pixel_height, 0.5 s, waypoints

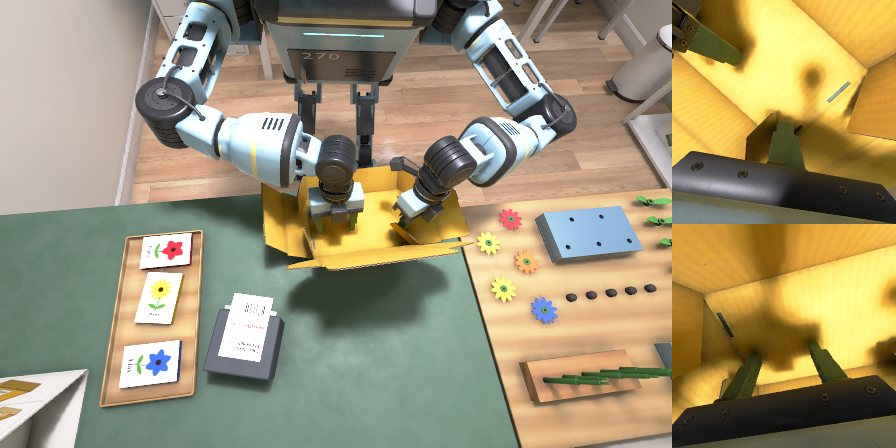R 24 691 304, 3 98 -20, 99 0 15, 66. L 179 675 303, -21 96 -17, 79 27 55, 0. Base. Camera 707, 3 91 41, 100 -4 0

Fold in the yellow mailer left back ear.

R334229000501500499500 L403225031501499501501 B500500500
